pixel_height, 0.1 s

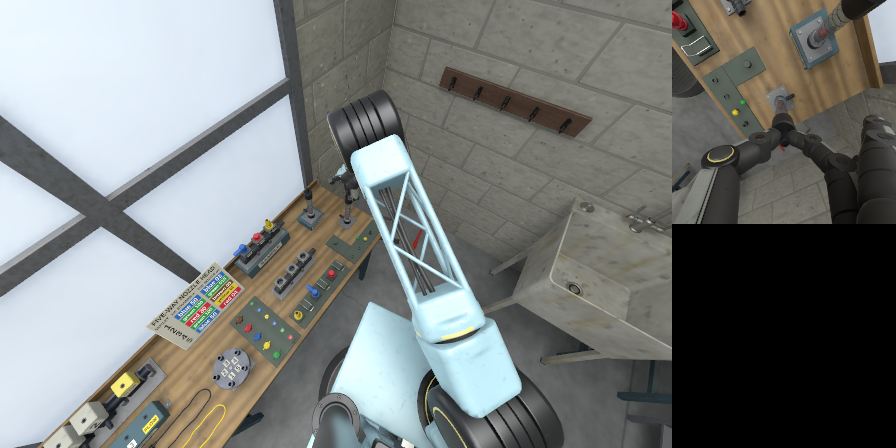R 60 927 714, -3 100 5, -38 -6 92, 5, tips 0 -15 175, 30 109 170, 0 14 177, -30 109 170. Base. Head 27 59. Camera 1171, 0 86 51, 100 0 0

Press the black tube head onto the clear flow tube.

R348194232500500500495t500533480i500500500m500450465r500500500 B500500500 E499500
